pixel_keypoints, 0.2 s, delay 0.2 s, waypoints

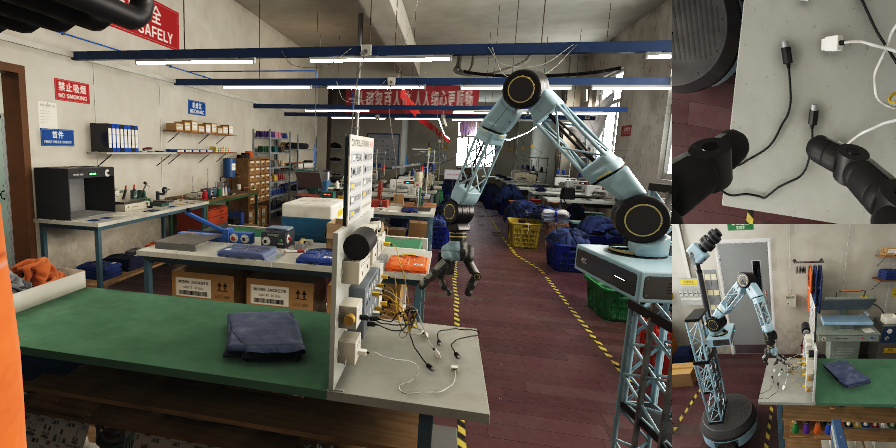R 431 234 1707, -1 100 1, -99 -2 12, 43, tips 0 -39 176, 30 125 157, 0 28 179, -30 124 158. Base. Camera 702, 3 -99 -15

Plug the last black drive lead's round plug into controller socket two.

R622554502624606499614602511t500512498i500498502m500485497r500499501 B500500500
